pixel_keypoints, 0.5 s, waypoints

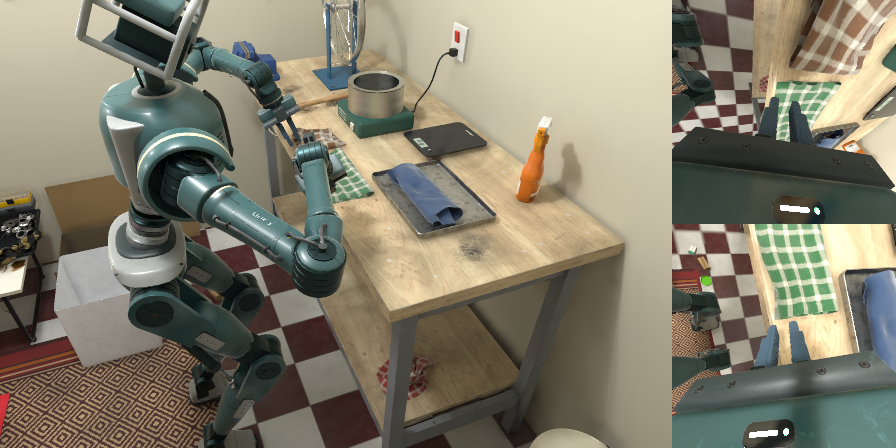R -21 -87 1259, 14 26 96, 87 -50 1, 16. L -124 -247 1468, 42 76 49, 87 -49 2, 16. Base. Camera 1647, -1 -79 -61

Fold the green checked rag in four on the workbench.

R487456405484514391500509394 L461322466483378461464384476
